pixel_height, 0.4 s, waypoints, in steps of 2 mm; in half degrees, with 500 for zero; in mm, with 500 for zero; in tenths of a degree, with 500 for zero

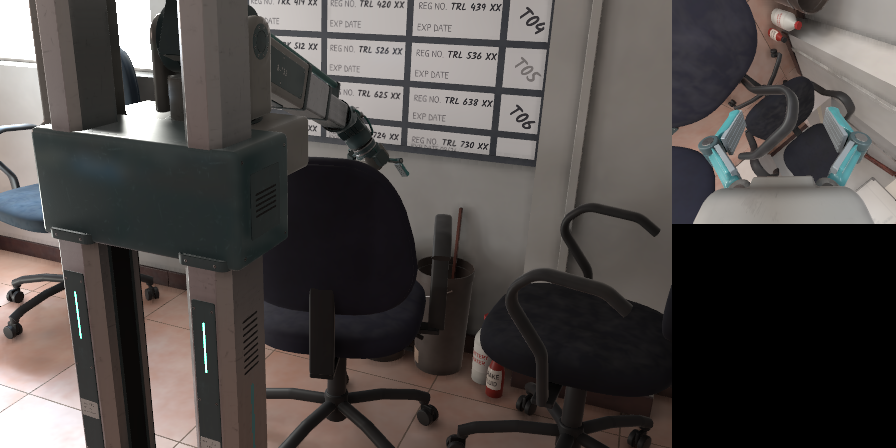R 167 543 1796, 57 81 12, 62 -53 58, 96. Base. Camera 1282, 0 34 94, 100 -1 0

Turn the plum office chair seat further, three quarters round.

R429200357483552499500 B500500500
